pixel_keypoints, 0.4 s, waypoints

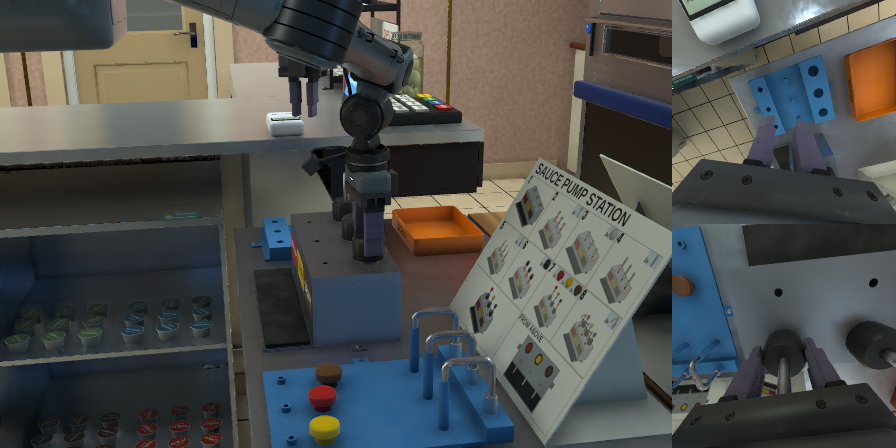R 51 29 1263, 2 95 31, -24 -29 93, 51. L -68 -243 1688, 2 95 31, 93 10 -35, 26. Base. Camera 561, -2 -95 -31

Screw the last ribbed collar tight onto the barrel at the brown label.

R530417498538539492523513504 L466246500478332500458330500 B500500500
